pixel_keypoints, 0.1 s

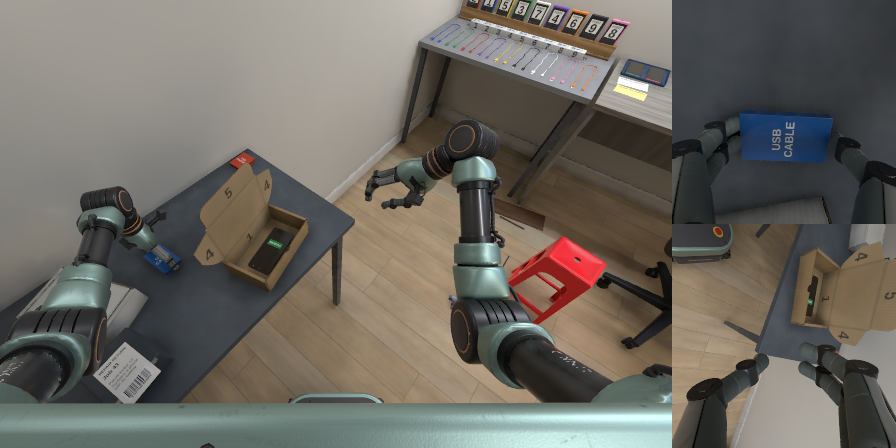R 102 -60 685, -59 36 72, -78 -48 -41, 32, tips 0 -25 145, 12 24 146, -12 23 147. L -493 92 820, 0 58 82, 84 45 -32, 91, tips 0 56 145, 12 -53 147, -12 -53 147. Base. Head 0 55. Camera 1523, 0 -57 -82

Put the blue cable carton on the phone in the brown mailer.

R582425500550469500534452500t500500500i500500500m500500500 L302511498337559502316535496t500490500i500509500m500509500 B500500500 E500500
